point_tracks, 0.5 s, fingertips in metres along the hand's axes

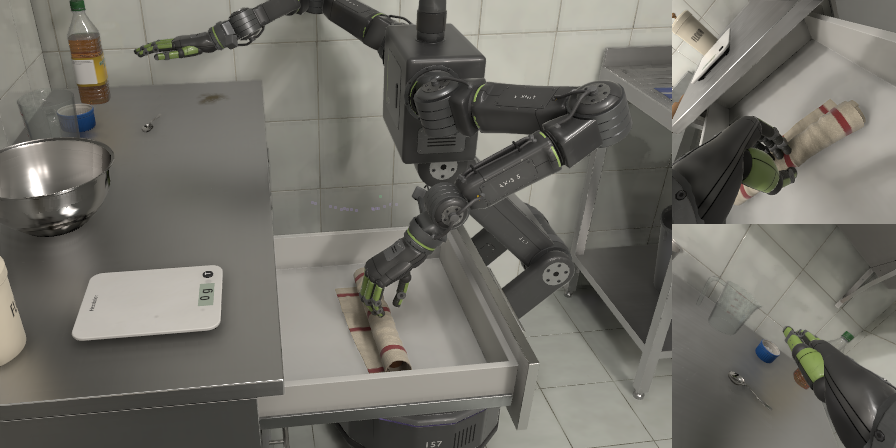R -406 -370 1685, -46 78 42, -88 -35 -31, 29, tips 56 104 74, 27 143 97, 4 153 102, -18 145 97, -40 123 85. L 94 144 1231, 7 86 51, 98 -14 11, 19, tips 15 -29 124, 21 -63 125, 4 -64 125, -12 -65 121, -28 -67 109. Base. Camera 1572, -1 -86 -51
0: (191.6, 33.5, 1.634)
1: (183.4, 80.4, 1.693)
2: (164.7, 72.2, 1.678)
3 thumb: (0.056, 0.104, 0.074)
4 index: (0.027, 0.143, 0.097)
5 middle: (0.004, 0.153, 0.102)
6 ring: (-0.018, 0.145, 0.097)
7 little: (-0.040, 0.123, 0.085)
10: (384.4, 246.2, 1.170)
11: (396.6, 299.3, 1.233)
12: (375.7, 302.5, 1.229)
13 thumb: (0.015, -0.029, 0.124)
14 index: (0.021, -0.063, 0.125)
15 middle: (0.004, -0.064, 0.125)
16 ring: (-0.012, -0.065, 0.121)
17 little: (-0.028, -0.067, 0.109)
base: (0.000, 0.000, 0.000)

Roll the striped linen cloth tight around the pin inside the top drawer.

0: (191.3, 33.6, 1.634)
1: (183.2, 80.5, 1.692)
2: (164.4, 72.3, 1.677)
10: (375.5, 248.8, 1.168)
11: (387.4, 301.9, 1.232)
12: (364.9, 304.9, 1.227)
14 index: (0.021, -0.067, 0.126)
15 middle: (0.004, -0.067, 0.126)
17 little: (-0.028, -0.066, 0.109)
